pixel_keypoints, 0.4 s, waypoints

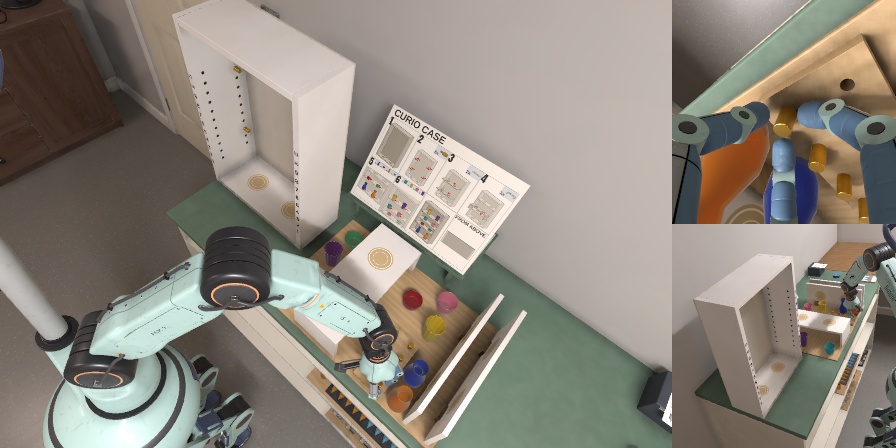R 110 399 984, 11 73 67, 35 -66 66, 24, tips 0 -20 147, 17 10 146, -17 10 147. Base. Camera 1071, 7 -57 -82

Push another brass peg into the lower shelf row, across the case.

R541699502540745504545725499t500504500i498499500m503498500 B500500500
